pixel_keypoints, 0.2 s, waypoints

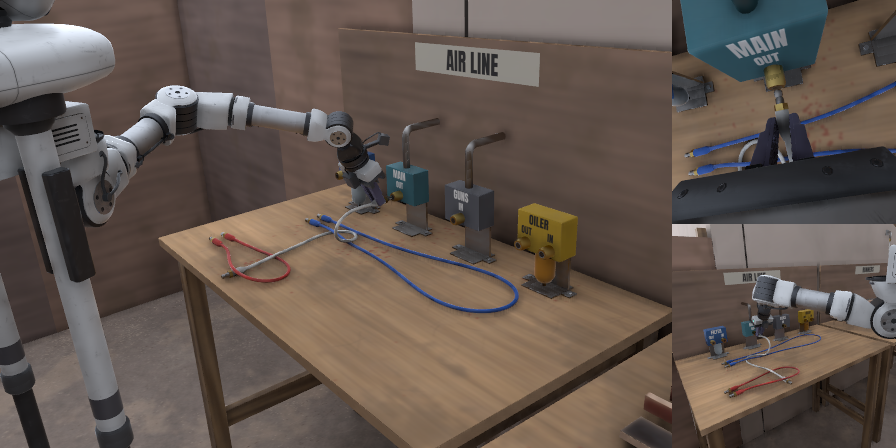R 102 -62 1653, 43 69 59, 57 30 -76, 15. Camera 680, -8 -92 -37

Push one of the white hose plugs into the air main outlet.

R523407503540458500545461507
